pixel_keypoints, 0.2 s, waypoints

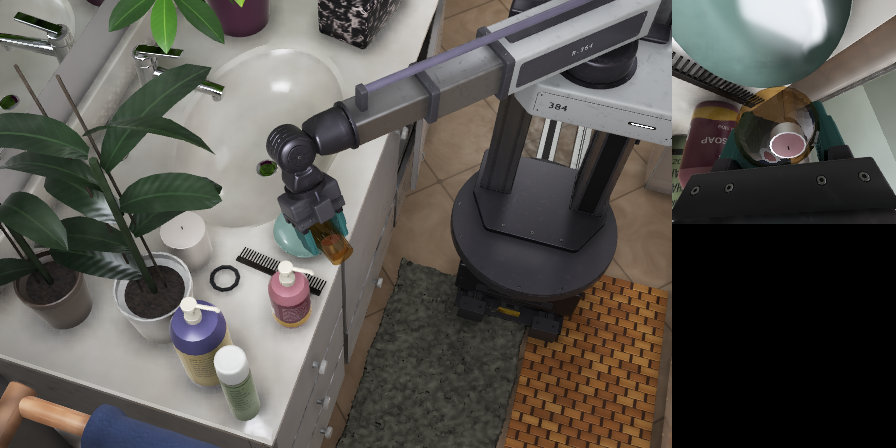R -20 21 1399, 29 78 56, 80 -51 30, 53. Base. Camera 1257, -2 -54 -84

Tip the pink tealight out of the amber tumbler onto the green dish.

R467435500473531503501503501 B500500500
